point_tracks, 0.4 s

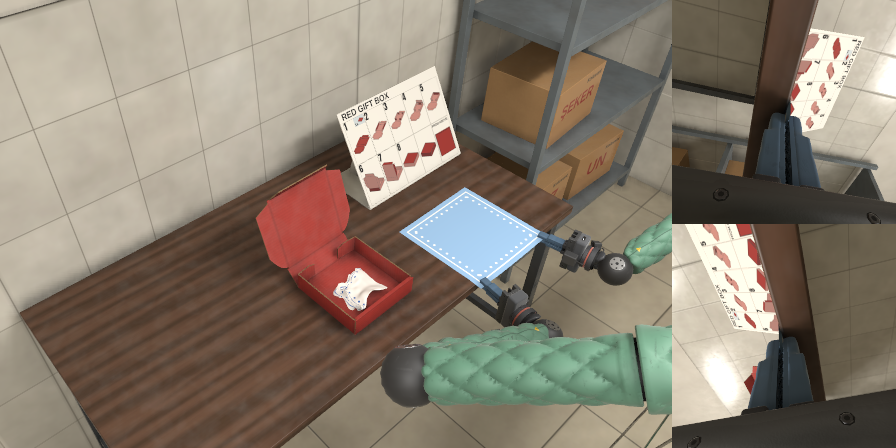R 588 38 1751, -79 -41 45, 0 74 67, 2. L 394 158 1622, -54 -57 62, 0 -74 -68, 2. Base. Camera 1214, 0 -74 -68
0: (582.3, 254.3, 1.697)
1: (542.1, 233.4, 1.744)
2: (540.4, 238.9, 1.758)
10: (517.1, 312.7, 1.547)
11: (484.8, 280.0, 1.614)
12: (483.4, 285.5, 1.629)
base: (0.000, 0.000, 0.000)

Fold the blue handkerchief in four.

0: (583.6, 247.5, 1.682)
1: (541.9, 229.8, 1.738)
2: (540.9, 235.3, 1.750)
10: (518.1, 305.6, 1.532)
11: (484.6, 276.0, 1.608)
12: (484.0, 281.6, 1.621)
